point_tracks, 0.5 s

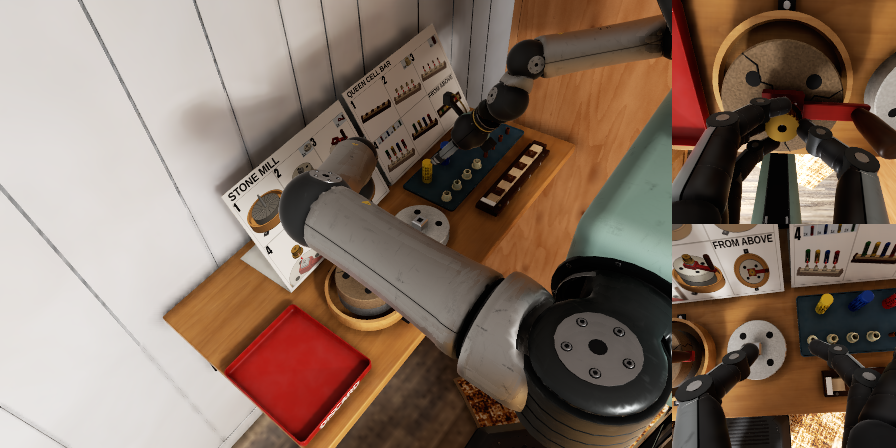R 255 -170 1180, -32 29 90, 66 -62 43, 49, tips 0 -34 145, 23 103 129, 0 32 147, -23 103 129. L 66 83 1135, 14 66 74, 67 -61 42, 26, tips 0 20 144, 23 -3 143, 0 -23 146, -23 -10 147. Base. Camera 1038, -13 -66 -74
0: (473.2, 126.7, 1.071)
1: (435.5, 158.5, 1.165)
2: (452.1, 142.2, 1.195)
3: (0.000, -0.034, 0.145)
4: (0.023, 0.103, 0.129)
5: (0.000, 0.032, 0.147)
6: (-0.023, 0.103, 0.129)
10: (359.1, 225.0, 1.046)
11: (371.0, 253.5, 1.144)
12: (357.9, 266.5, 1.125)
13: (0.000, 0.020, 0.144)
14: (0.023, -0.003, 0.143)
15: (0.000, -0.023, 0.146)
16: (-0.023, -0.010, 0.147)
base: (0.000, 0.000, 0.000)

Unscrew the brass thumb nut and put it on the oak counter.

0: (473.1, 126.7, 1.071)
1: (435.4, 158.5, 1.165)
2: (452.1, 142.1, 1.195)
5: (0.000, 0.032, 0.146)
10: (357.8, 225.0, 1.046)
11: (360.9, 254.9, 1.145)
12: (366.0, 264.7, 1.125)
13: (0.000, 0.003, 0.137)
14: (0.023, -0.003, 0.144)
15: (0.000, -0.010, 0.143)
16: (-0.023, 0.004, 0.141)
